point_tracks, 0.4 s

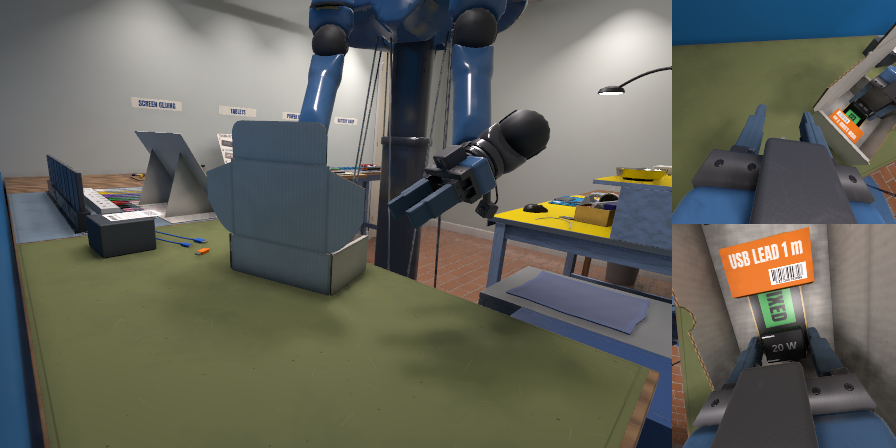R -123 59 766, 19 98 11, -47 19 -87, 66. L 105 -18 532, -83 54 -13, -30 -24 92, 50. Base. Camera 272, 4 -97 -23
0: (265.3, 195.1, 0.753)
1: (288.9, 245.6, 0.803)
2: (264.4, 255.8, 0.729)
10: (469.5, 168.3, 0.547)
11: (395.3, 206.0, 0.564)
12: (418.1, 215.7, 0.499)
base: (0.000, 0.000, 0.000)

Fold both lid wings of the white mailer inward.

0: (265.6, 189.7, 0.752)
1: (289.5, 240.5, 0.803)
2: (264.2, 250.6, 0.726)
10: (464.5, 167.9, 0.544)
11: (390.2, 206.0, 0.561)
12: (412.4, 215.8, 0.497)
